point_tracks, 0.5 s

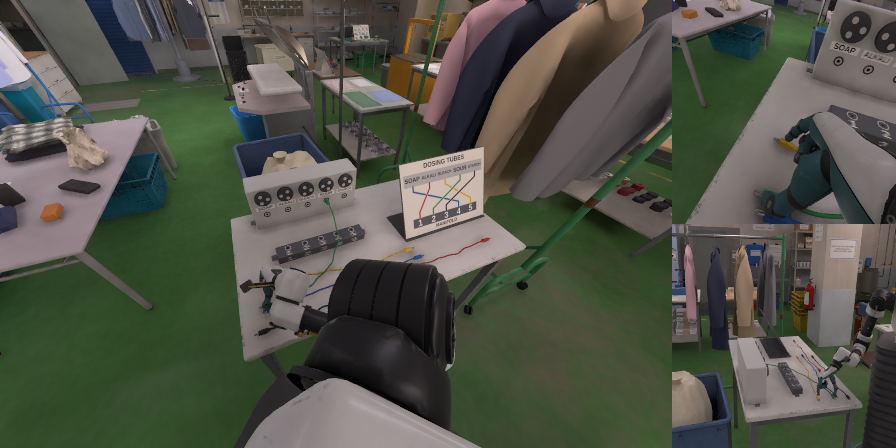R -232 215 714, -42 72 55, -33 -69 65, 50, tips 15 4 123, 14 94 125, 6 44 74, -10 40 66, -22 39 60. Base. Head -67 45. Camera 1514, 1 -71 -71
0: (271.9, 267.4, 0.648)
1: (263.4, 300.4, 0.691)
2: (260.9, 281.0, 0.737)
3: (0.015, 0.004, 0.123)
4: (0.014, 0.094, 0.125)
5: (0.006, 0.044, 0.074)
6: (-0.010, 0.040, 0.066)
7: (-0.022, 0.039, 0.060)
base: (0.000, 0.000, 0.000)
head: (-1.169, 0.780)

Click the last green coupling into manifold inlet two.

0: (268.5, 267.9, 0.627)
1: (261.8, 299.9, 0.680)
2: (258.7, 278.6, 0.723)
3: (0.015, 0.000, 0.125)
4: (0.015, 0.094, 0.126)
7: (-0.021, 0.039, 0.060)
